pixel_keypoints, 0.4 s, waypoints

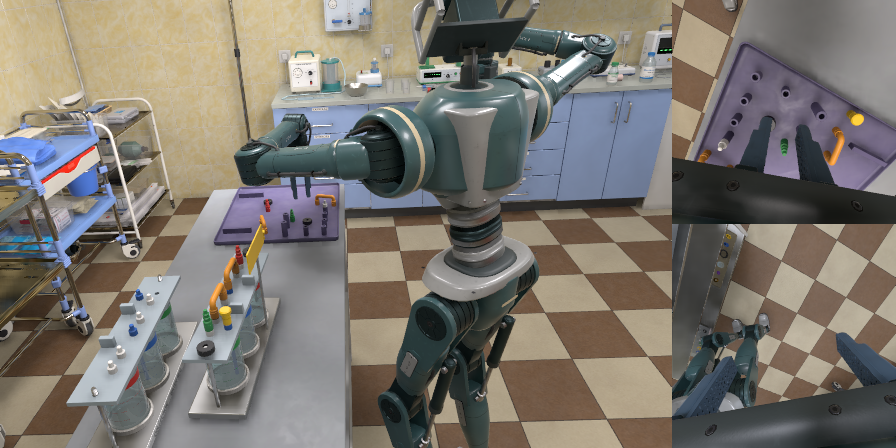R 429 -364 1500, 5 89 46, 78 -33 54, 110. L -102 -90 1475, 6 89 45, -96 17 -21, 28. Base. Camera 731, -5 -89 -46

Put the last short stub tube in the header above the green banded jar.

R643258500626326500653313500 L484398586480452584495450583 B500500500
